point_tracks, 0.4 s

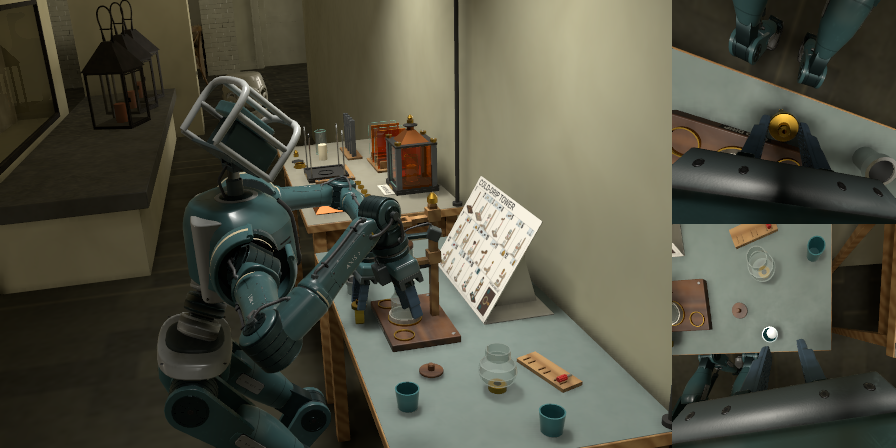R 145 159 1350, 32 86 41, 34 30 -89, 36. L 60 204 1840, -10 95 30, -29 -32 90, 39. Base. Camera 897, -7 -93 -35
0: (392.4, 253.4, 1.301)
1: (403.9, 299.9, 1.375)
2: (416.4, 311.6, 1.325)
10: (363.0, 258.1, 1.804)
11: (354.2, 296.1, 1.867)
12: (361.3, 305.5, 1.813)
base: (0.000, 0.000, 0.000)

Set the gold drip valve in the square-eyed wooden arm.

10: (362.5, 252.6, 1.798)
11: (356.0, 294.0, 1.843)
12: (358.4, 297.1, 1.825)
